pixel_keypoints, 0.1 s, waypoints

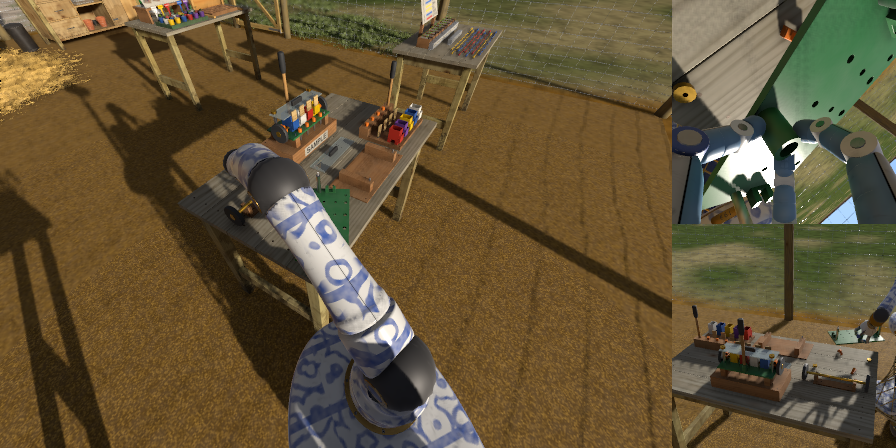R -97 -31 830, 62 50 60, 79 -40 -48, 22, tips 0 -26 146, 15 8 147, -13 8 146. Base. Camera 781, 0 -64 -77

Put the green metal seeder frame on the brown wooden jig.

R439451496463488498474478493t500520492i461481464m539486465 B504490507
